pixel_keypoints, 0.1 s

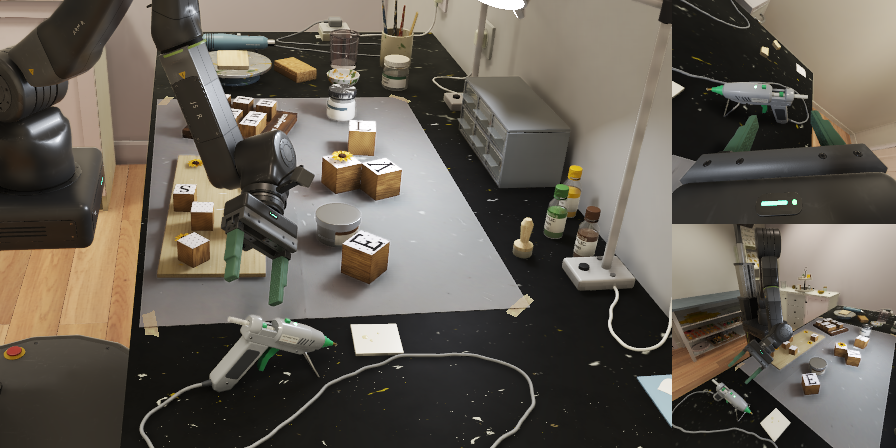R -113 84 1169, -4 83 -56, -65 -45 -62, 76. Base. Camera 764, 5 -87 -49

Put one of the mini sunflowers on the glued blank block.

R421444511421567516389540533 B500500500
